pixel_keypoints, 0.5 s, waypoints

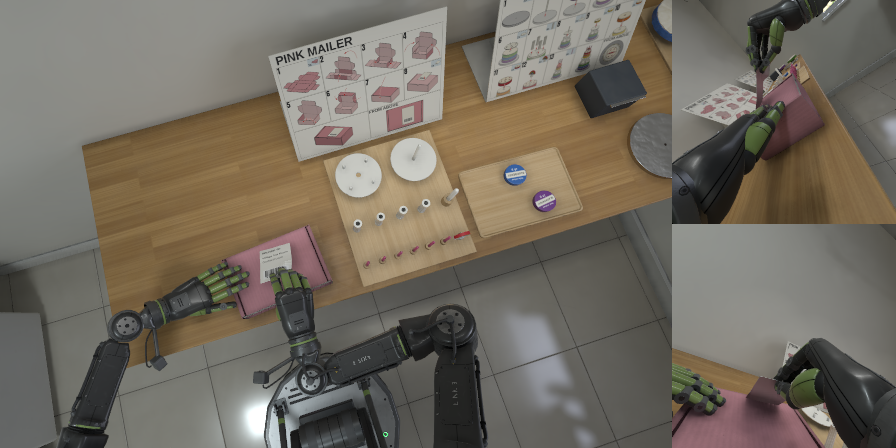R -132 119 894, -36 -60 71, -1 -77 -64, 0, tips 15 40 123, 21 48 125, 3 53 125, -12 48 119, -27 49 109. L -290 183 1014, 34 2 94, -82 50 29, 30, tips 55 -104 75, 26 -143 97, 4 -154 102, -18 -144 97, -40 -122 86. Base. Camera 1050, 0 -22 -97

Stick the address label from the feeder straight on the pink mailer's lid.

R451630461436573465434563465t506527487i497475486m501494497r500500500l500501501 L353619507379614505389605510t500499499i500502503m500506506r499505505l500499499 B500501500
